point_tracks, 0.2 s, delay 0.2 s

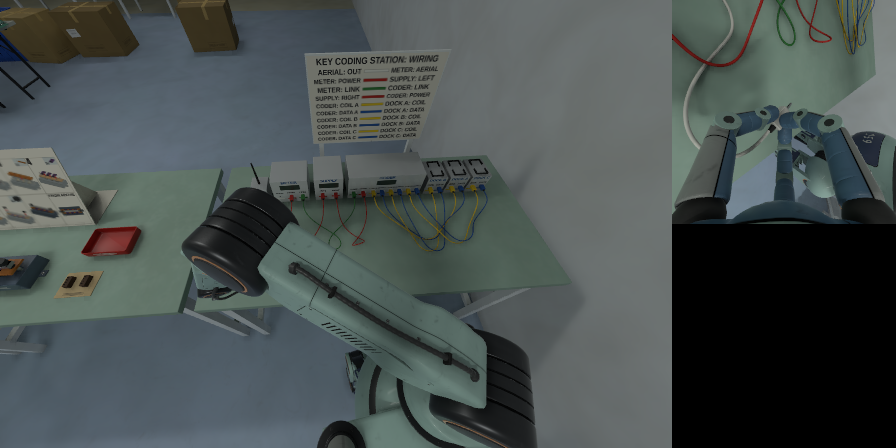R -124 154 726, 68 7 73, 67 33 -66, 6, tips 0 -15 145, 2 1 139, -12 8 145. Base. Head -11 56. Camera 767, 0 -55 -83
0: (262.8, 273.8, 0.638)
1: (294.6, 268.7, 0.734)
2: (299.1, 272.4, 0.717)
3: (0.000, -0.015, 0.145)
4: (0.002, 0.001, 0.139)
5: (-0.012, 0.008, 0.145)
base: (0.000, 0.000, 0.000)
head: (-0.196, 0.983)

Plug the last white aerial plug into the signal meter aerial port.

0: (245.1, 267.0, 0.648)
1: (271.6, 254.3, 0.757)
2: (276.2, 254.7, 0.748)
3: (0.000, -0.003, 0.139)
4: (0.000, 0.000, 0.138)
5: (0.001, -0.007, 0.134)
